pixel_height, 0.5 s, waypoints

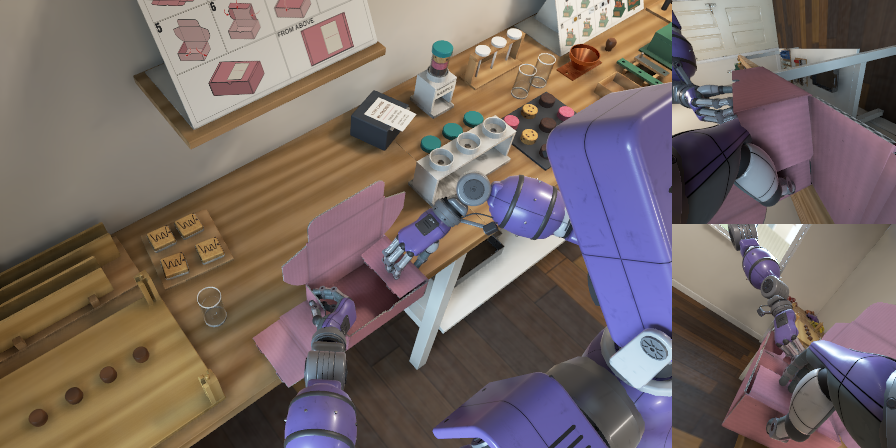R 172 1050 645, -21 97 -12, -83 -24 -50, 44, tips 15 17 124, 21 77 125, 4 76 125, -12 77 121. L -15 1082 577, -54 43 72, -82 -9 -56, 0, tips 14 -35 124, 21 -47 125, 3 -46 124, -12 -46 121. Base. Camera 1121, 2 81 59, 100 -2 0

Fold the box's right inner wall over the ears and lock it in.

R404271059522492466501t500500499i500499500m500501500 L318304031500500501500t503462480i496528483m502508496r500502499 B500500500
